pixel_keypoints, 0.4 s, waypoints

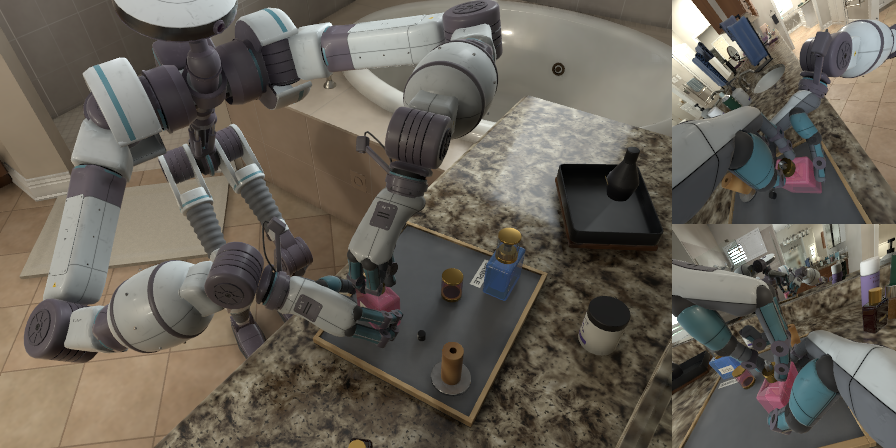R 70 139 927, 71 6 70, 57 53 -63, 67, tips 21 14 153, 30 100 154, 6 101 154. L 68 97 890, 9 72 68, 51 -62 59, 0, tips 6 -42 153, 37 -71 155, 9 -55 88. Camera 809, -10 -71 -69

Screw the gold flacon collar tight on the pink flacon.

R490622500526599495552637505t500518499i499488499m500493499 L536509500543577502535593498t496503500i504497500m500500500
